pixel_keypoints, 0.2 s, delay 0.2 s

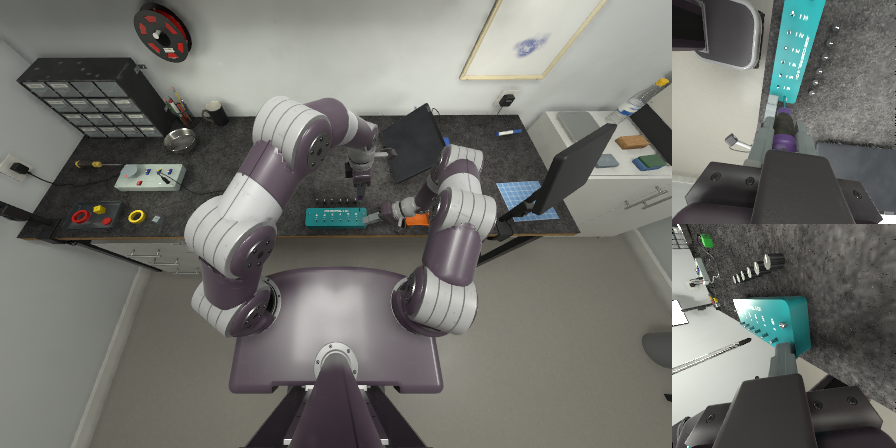R 122 -14 906, -81 26 52, 58 34 74, 0. L 80 -120 745, 7 43 90, -4 -90 43, 29. Base. Head 0 64. Camera 855, 0 -44 -90

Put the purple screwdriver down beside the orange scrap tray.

R556482506527494508530497508 L505413488511445478507452499 B500500500
